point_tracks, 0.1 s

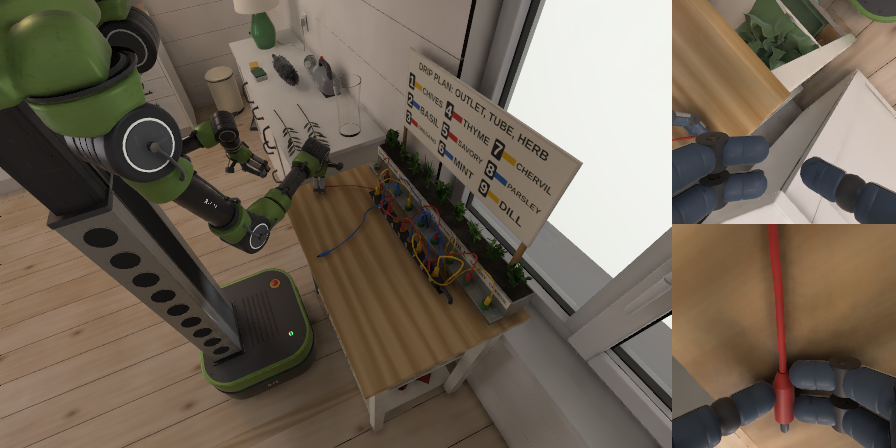R -56 -138 1227, 2 63 78, -6 77 -63, 8, tips 0 -13 128, 12 12 130, -12 12 131. L -266 -178 1179, 57 55 62, -72 -4 70, 18, tips 0 18 129, 12 -17 130, -12 -17 130. Base. Camera 1608, -9 -64 -77
0: (318.4, 162.2, 1.134)
1: (320.6, 184.1, 1.236)
2: (319.9, 189.3, 1.219)
3: (0.000, -0.013, 0.128)
4: (0.012, 0.012, 0.130)
5: (-0.012, 0.012, 0.131)
10: (237.4, 151.8, 1.105)
11: (259.2, 174.5, 1.192)
12: (265.1, 173.9, 1.166)
13: (0.000, 0.018, 0.129)
14: (0.012, -0.017, 0.130)
15: (-0.012, -0.017, 0.130)
base: (0.000, 0.000, 0.000)

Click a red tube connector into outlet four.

0: (318.5, 163.2, 1.136)
1: (320.6, 185.4, 1.237)
2: (319.9, 190.3, 1.220)
3: (0.000, -0.013, 0.129)
4: (0.012, 0.009, 0.130)
5: (-0.012, 0.010, 0.131)
10: (237.5, 151.7, 1.105)
11: (259.3, 174.5, 1.192)
12: (265.1, 173.9, 1.166)
